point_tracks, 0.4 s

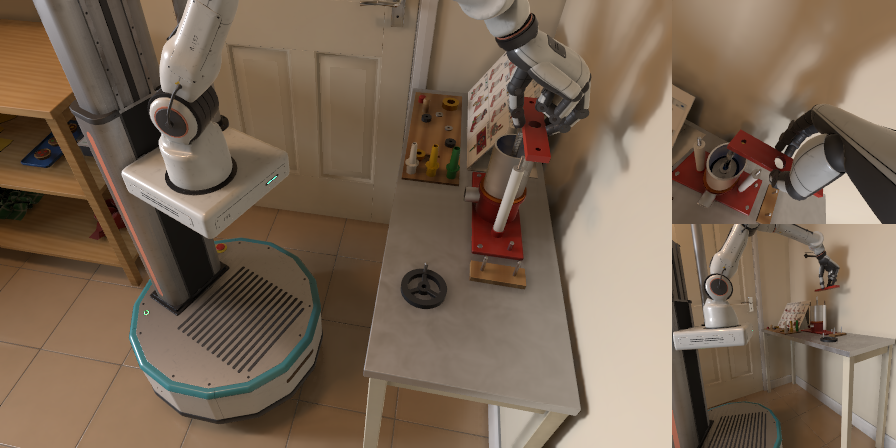R 382 -197 904, 5 62 78, 98 13 -17, 34, tips 22 38 176, 33 93 178, 9 94 177, -14 60 80, -31 59 72. Base. Camera 1594, -1 -70 -71
0: (555.2, 64.1, 0.811)
1: (520.6, 118.3, 0.909)
2: (550.4, 121.1, 0.900)
3: (0.022, 0.038, 0.176)
4: (0.033, 0.093, 0.178)
5: (0.009, 0.094, 0.177)
6: (-0.014, 0.060, 0.080)
7: (-0.031, 0.059, 0.072)
base: (0.000, 0.000, 0.000)

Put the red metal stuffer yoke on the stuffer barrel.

0: (547.4, 54.1, 0.886)
1: (520.0, 105.3, 0.984)
2: (540.0, 107.0, 0.977)
3: (0.023, 0.063, 0.169)
4: (0.032, 0.079, 0.174)
5: (0.009, 0.083, 0.173)
6: (-0.014, 0.061, 0.080)
7: (-0.030, 0.059, 0.072)
